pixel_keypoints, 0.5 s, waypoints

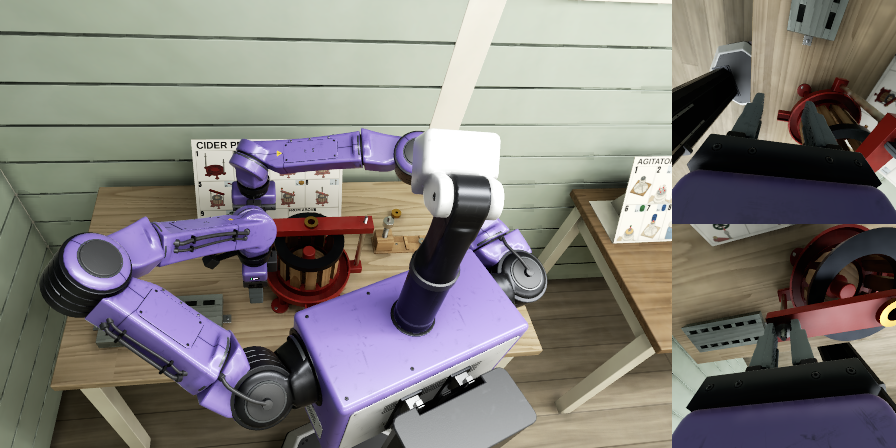R -192 -3 1175, -10 62 78, 99 -3 14, 21. L -178 139 1098, -9 62 78, -12 -78 61, 54. Base. Camera 1198, 9 -62 -78

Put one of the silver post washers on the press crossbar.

R417437487407490487431489489 L418545501420570500420612500 B500500501
